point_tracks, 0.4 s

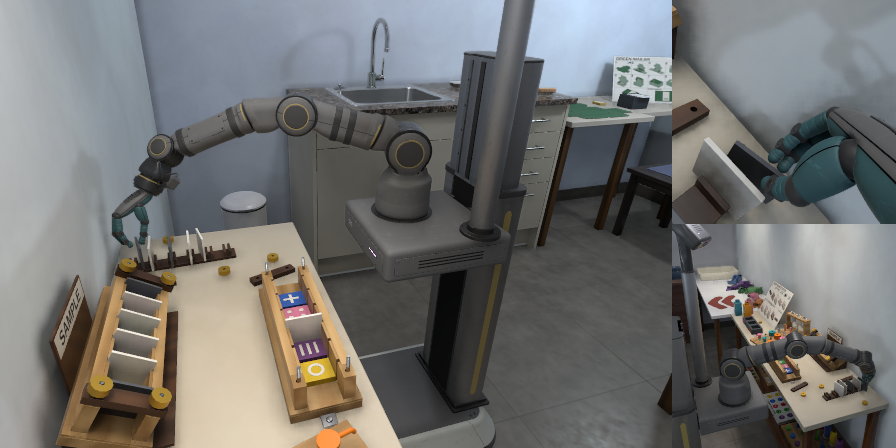R -455 39 995, 10 96 27, -86 22 -47, 12, tips 12 27 105, 19 52 105, 6 52 105. Base. Camera 540, 1 -90 -44
0: (122.3, 188.2, 0.963)
1: (141.8, 238.5, 1.002)
2: (126.7, 241.8, 0.988)
3: (0.012, 0.027, 0.105)
4: (0.019, 0.052, 0.105)
5: (0.006, 0.052, 0.105)
base: (0.000, 0.000, 0.000)

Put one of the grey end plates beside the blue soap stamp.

0: (122.3, 188.2, 0.963)
1: (139.0, 239.0, 1.000)
2: (129.6, 241.1, 0.990)
3: (0.012, 0.035, 0.105)
4: (0.020, 0.045, 0.105)
5: (0.006, 0.044, 0.105)
